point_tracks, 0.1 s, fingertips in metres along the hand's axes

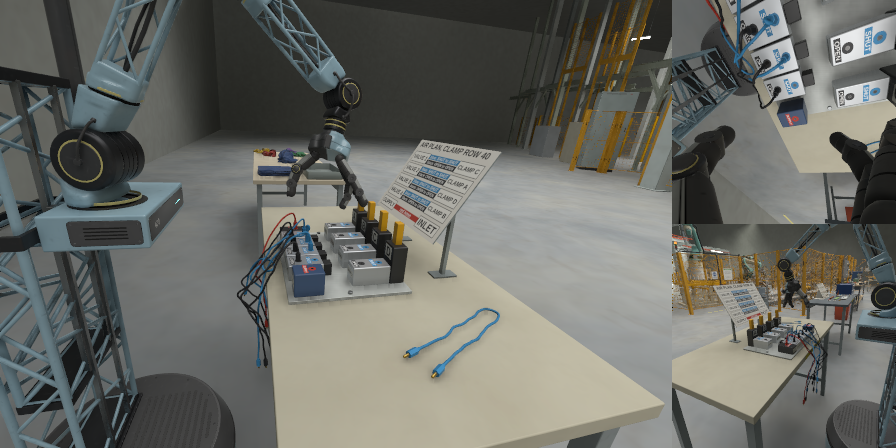R -48 -78 845, -23 97 2, 97 23 -8, 124, tips 0 -76 176, 30 123 158, 0 71 178, -30 125 157. Base. Camera 1309, 5 -94 -32
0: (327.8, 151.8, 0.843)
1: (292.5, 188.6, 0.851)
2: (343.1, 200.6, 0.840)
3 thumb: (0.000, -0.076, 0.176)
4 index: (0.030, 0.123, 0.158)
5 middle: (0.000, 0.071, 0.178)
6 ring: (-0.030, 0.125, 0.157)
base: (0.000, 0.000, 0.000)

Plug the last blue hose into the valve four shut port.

0: (338.1, 155.4, 0.802)
1: (304.0, 195.1, 0.798)
2: (351.4, 205.8, 0.823)
3 thumb: (0.000, -0.070, 0.176)
4 index: (0.030, 0.125, 0.157)
5 middle: (0.000, 0.061, 0.178)
